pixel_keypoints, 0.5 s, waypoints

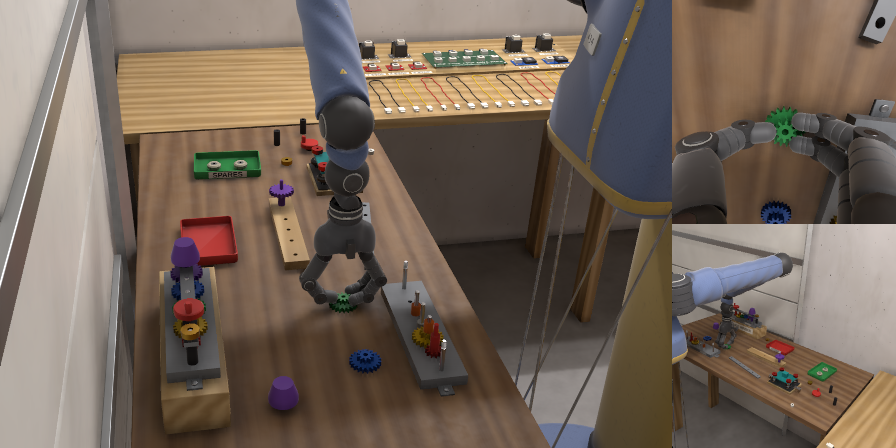R 12 142 1564, -3 86 50, 97 -10 22, 16, tips 0 -21 158, 15 18 159, -15 18 159. Base. Camera 915, 2 -87 -50

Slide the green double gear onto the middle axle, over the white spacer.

R512505484505590486516588484t500517490i500486493m500486493 B500500500
